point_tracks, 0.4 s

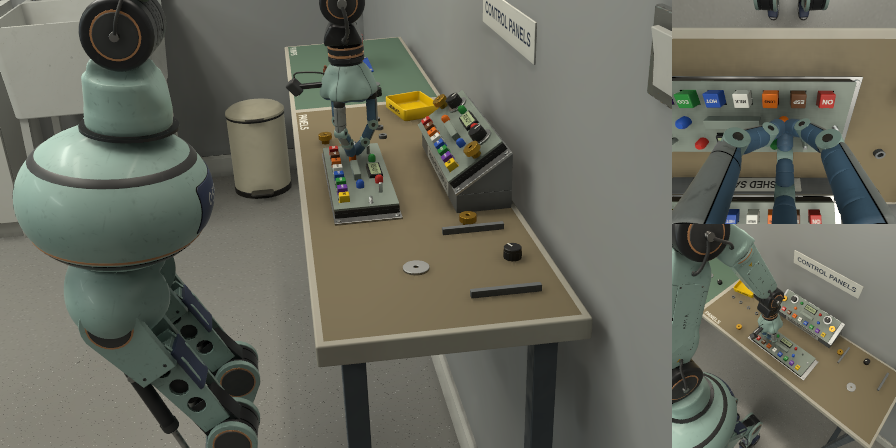R 28 -133 1421, 7 90 43, 43 -42 80, 0, tips 0 -6 147, 6 5 148, -5 4 148. Base. Camera 542, -7 -90 -43
0: (346.7, 78.0, 1.369)
1: (348.9, 147.9, 1.413)
2: (353.7, 143.9, 1.429)
3: (0.000, -0.006, 0.147)
4: (0.006, 0.005, 0.148)
5: (-0.005, 0.004, 0.148)
base: (0.000, 0.000, 0.000)

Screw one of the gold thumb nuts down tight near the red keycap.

0: (346.5, 76.0, 1.367)
1: (348.8, 146.0, 1.411)
2: (353.6, 142.0, 1.427)
3: (0.000, 0.001, 0.143)
4: (-0.006, -0.003, 0.140)
5: (0.006, -0.003, 0.141)
